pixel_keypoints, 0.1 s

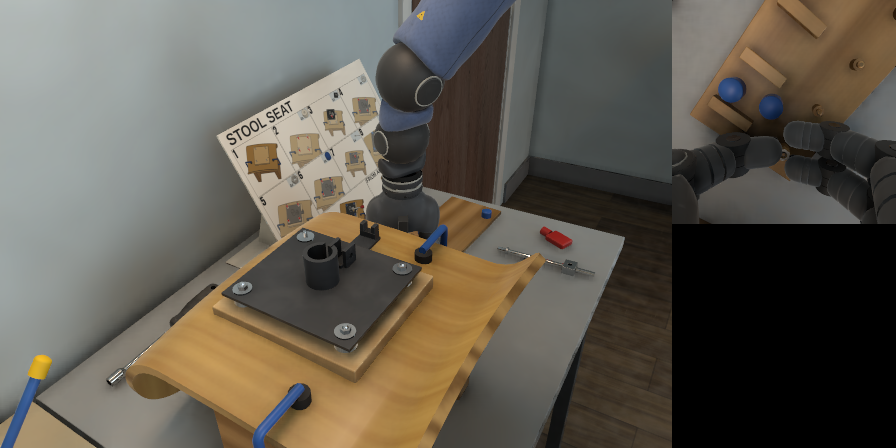R 111 97 957, 7 84 54, 100 -2 -10, 1, tips 0 -13 159, 15 9 160, -15 12 161. Base. Camera 625, -7 -84 -54

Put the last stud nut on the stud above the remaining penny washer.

R565495500561586500571586500t500502497i500500498m500497497 B500500500
